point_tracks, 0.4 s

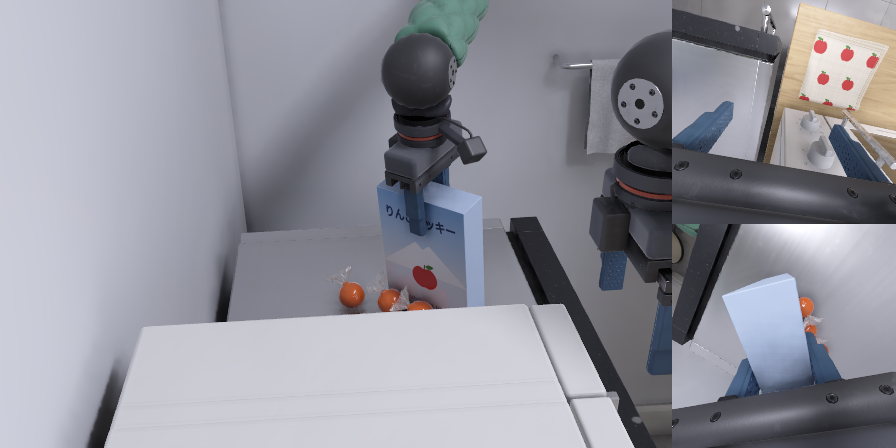R 124 -12 1035, 13 81 58, -62 52 -58, 44. L 262 80 683, 5 87 50, 3 50 -87, 110. Camera 678, -5 -87 -50
0: (422.5, 135.4, 0.966)
1: (441.5, 201.9, 1.054)
2: (414.7, 226.7, 1.017)
10: (654.6, 193.3, 0.623)
11: (663.6, 362.8, 0.626)
12: (609.3, 273.5, 0.739)

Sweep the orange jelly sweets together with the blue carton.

0: (418.7, 136.7, 0.962)
1: (432.7, 210.5, 1.043)
2: (405.8, 230.7, 1.003)
10: (654.7, 192.8, 0.623)
11: (663.6, 362.2, 0.626)
12: (609.4, 273.0, 0.739)
